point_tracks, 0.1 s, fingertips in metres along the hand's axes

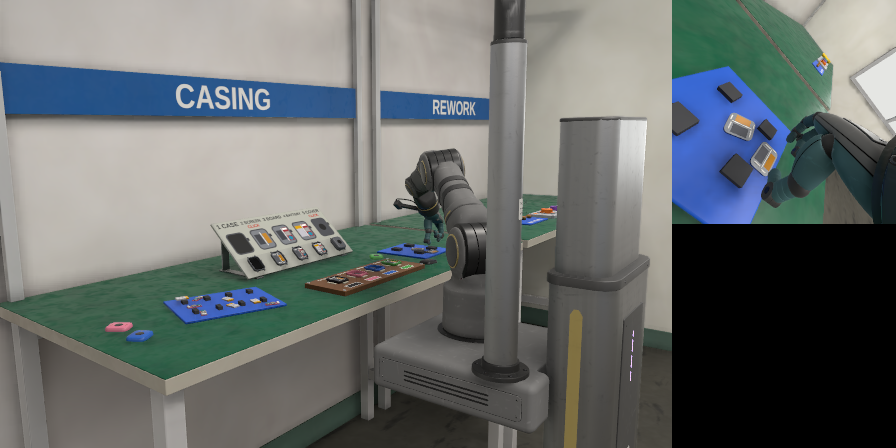R 292 59 1731, 2 99 15, 63 -13 77, 27, tips 13 12 91, 13 67 91, 5 37 62. Base. Camera 364, -2 -99 -15
0: (433.0, 202.9, 1.713)
1: (428.7, 244.0, 1.713)
2: (436.7, 241.6, 1.749)
3 thumb: (0.013, 0.012, 0.091)
4 index: (0.013, 0.067, 0.091)
5 middle: (0.005, 0.037, 0.062)
base: (0.000, 0.000, 0.000)

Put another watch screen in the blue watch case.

0: (432.7, 207.6, 1.715)
1: (428.5, 248.7, 1.715)
2: (436.4, 246.2, 1.751)
4 index: (0.013, 0.067, 0.092)
